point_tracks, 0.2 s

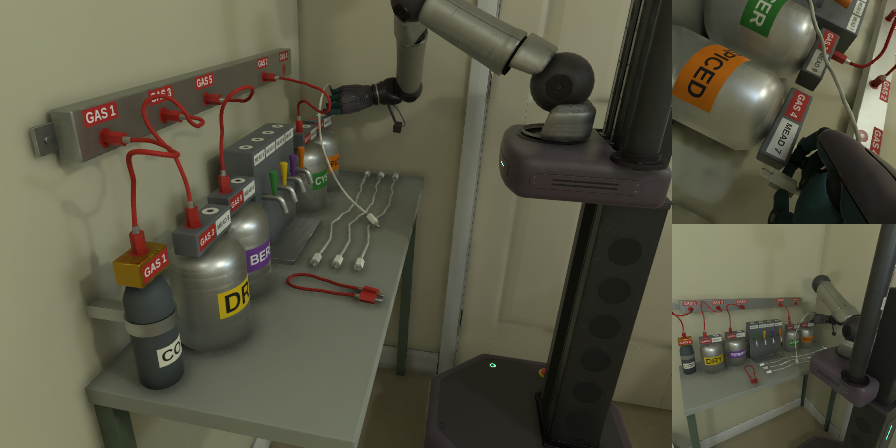R -23 -330 1440, -75 -2 66, -63 32 -71, 4, tips 17 32 107, 19 59 108, 6 45 64, -10 43 57, -22 41 51. Base. Camera 508, 0 -91 -41
0: (359.7, 102.8, 1.361)
1: (329.8, 108.0, 1.449)
2: (324.4, 109.3, 1.432)
3: (0.017, 0.032, 0.107)
4: (0.019, 0.059, 0.108)
5: (0.006, 0.045, 0.064)
6: (-0.010, 0.043, 0.057)
7: (-0.022, 0.041, 0.051)
base: (0.000, 0.000, 0.000)

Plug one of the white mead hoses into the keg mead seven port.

0: (359.4, 102.2, 1.359)
1: (329.0, 107.6, 1.445)
2: (324.5, 108.7, 1.431)
3: (0.018, 0.035, 0.106)
4: (0.019, 0.054, 0.106)
5: (0.006, 0.044, 0.066)
6: (-0.010, 0.042, 0.059)
7: (-0.021, 0.041, 0.054)
